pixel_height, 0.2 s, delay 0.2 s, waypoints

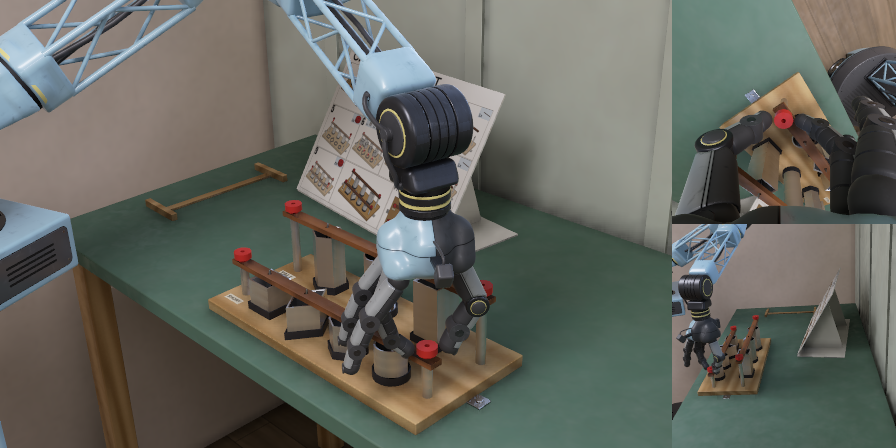R 83 617 963, 1 100 0, -100 1 -8, 30, tips 0 -28 176, 30 97 176, 0 25 178, -30 97 175. Base. Camera 719, -2 43 90, 100 5 0

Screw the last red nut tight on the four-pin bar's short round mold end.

R425338103500456500502t500500500i500517490m500501500r500517490 B500500499
